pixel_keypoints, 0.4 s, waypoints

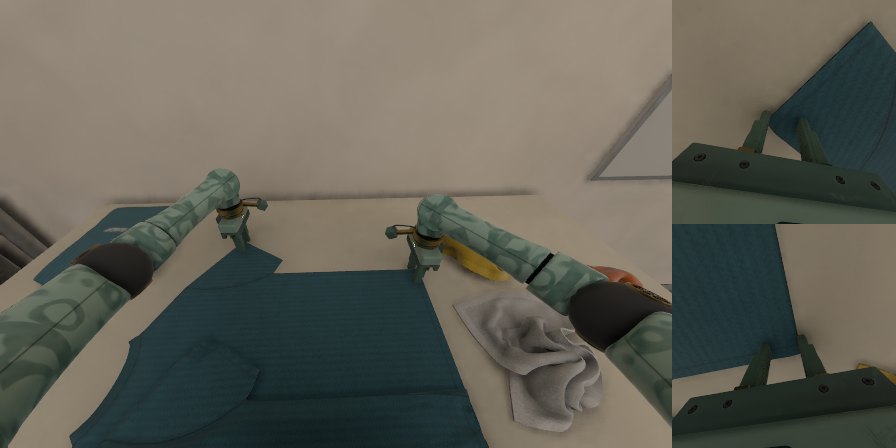R 218 133 623, -1 77 64, -3 -64 77, 38. L -289 61 704, 1 76 64, 3 64 -76, 38. Base. Head 7 40. Camera 1340, 0 -77 -64

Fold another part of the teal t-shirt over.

R587527507 L397485505405540506411520505 B500500500 E501500
